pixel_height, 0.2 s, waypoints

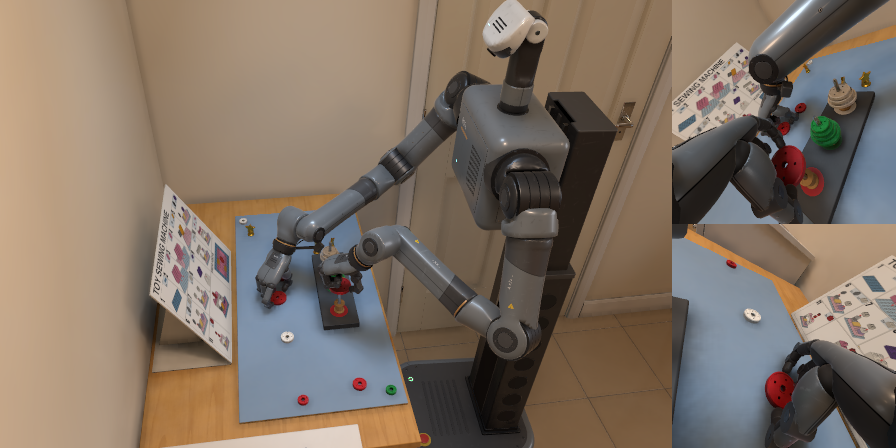R -144 1170 1131, 0 100 1, -59 1 -80, 32, tips 17 13 110, 27 79 111, 6 43 75, -13 40 66. L 27 1065 1068, 2 100 -1, 93 -2 -37, 33, tips 17 -13 110, 27 -80 111, 6 -44 66, -13 -41 59. Base. Camera 1181, 1 63 78, 100 -2 0

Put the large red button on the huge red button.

R276298006500500500494t500505498i500496498m500500500r500500499 L338289106500500500486t501496499i500505499m500500500r500501500
